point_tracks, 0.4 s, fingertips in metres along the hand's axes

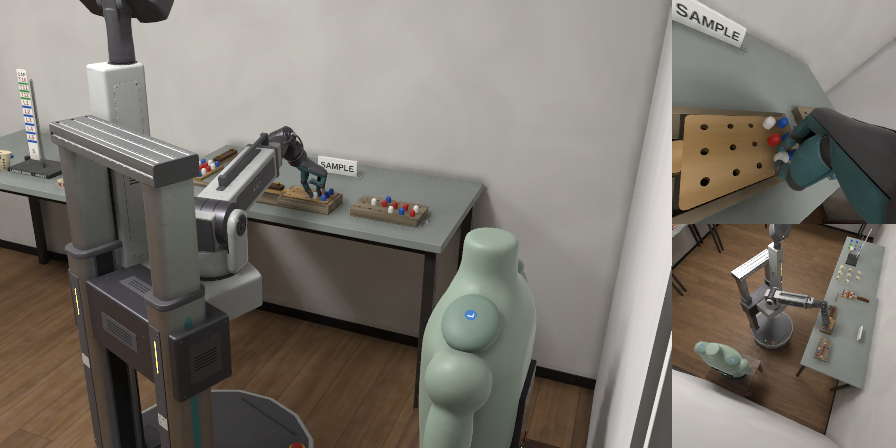R -72 -102 2327, -1 91 41, 93 -14 35, 0, tips 12 38 121, 17 62 122, 7 33 70, -8 29 65, -16 31 57. Base. Camera 1673, 2 -92 -40
0: (313.1, 157.6, 2.278)
1: (310.2, 192.6, 2.324)
2: (315.9, 191.8, 2.331)
3 thumb: (0.012, 0.038, 0.121)
4 index: (0.017, 0.062, 0.122)
5 middle: (0.007, 0.033, 0.070)
6 ring: (-0.008, 0.029, 0.065)
7 little: (-0.016, 0.031, 0.057)
base: (0.000, 0.000, 0.000)

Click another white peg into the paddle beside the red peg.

0: (313.3, 161.1, 2.282)
1: (310.3, 196.0, 2.327)
2: (316.0, 195.3, 2.334)
3 thumb: (0.020, 0.062, 0.110)
4 index: (0.021, 0.036, 0.113)
5 middle: (0.007, 0.033, 0.071)
6 ring: (-0.008, 0.029, 0.063)
